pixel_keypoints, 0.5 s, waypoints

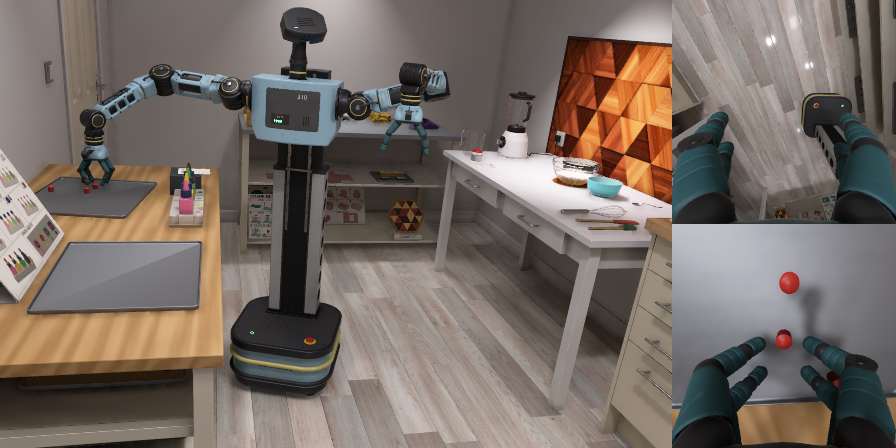R -865 -158 2094, -7 94 33, -100 -8 1, 37, tips 19 -27 131, 19 27 131, -19 27 131, -19 -27 131. L 212 -234 1780, -7 94 34, -99 -12 12, 112, tips 19 66 131, 19 -66 131, -19 -66 131, -19 66 131. Base. Camera 1482, 7 -94 -33

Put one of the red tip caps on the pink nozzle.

R261389502272438502253437502t500499500m500501500r500499500 L572327500546382500589389500 B500500500
